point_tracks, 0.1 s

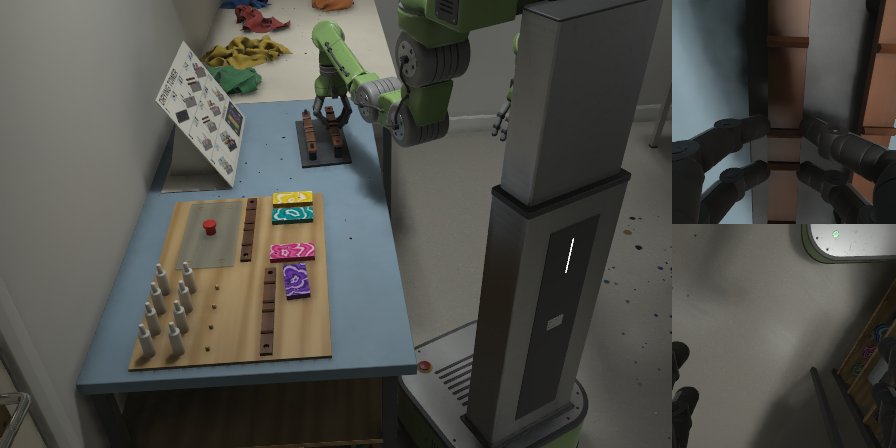R 535 -281 1826, 5 81 58, -88 31 -36, 126, tips 18 -74 147, 18 74 147, -18 74 147, -18 -74 147. L -9 -297 1820, 5 81 58, -99 11 -8, 19, tips 18 18 146, 18 -17 146, -18 -18 146, -18 18 145. Base. Camera 887, -5 -81 -58
0: (523.5, 88.5, 1.756)
1: (537.3, 120.7, 1.852)
2: (498.4, 133.3, 1.800)
3: (0.018, -0.074, 0.147)
4: (0.018, 0.074, 0.147)
5: (-0.018, 0.074, 0.147)
6: (-0.018, -0.074, 0.147)
10: (330.0, 82.3, 1.750)
11: (325.4, 121.9, 1.818)
12: (338.7, 120.5, 1.821)
13: (0.018, 0.018, 0.146)
14: (0.018, -0.017, 0.146)
15: (-0.018, -0.018, 0.146)
16: (-0.018, 0.018, 0.145)
base: (0.000, 0.000, 0.000)

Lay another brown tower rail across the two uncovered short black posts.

0: (523.5, 88.5, 1.757)
1: (537.3, 120.7, 1.853)
2: (498.4, 133.3, 1.801)
10: (330.2, 85.3, 1.755)
11: (328.1, 124.3, 1.824)
12: (336.4, 123.5, 1.826)
13: (0.018, 0.011, 0.143)
14: (0.018, -0.007, 0.142)
15: (-0.018, -0.007, 0.142)
16: (-0.018, 0.008, 0.142)
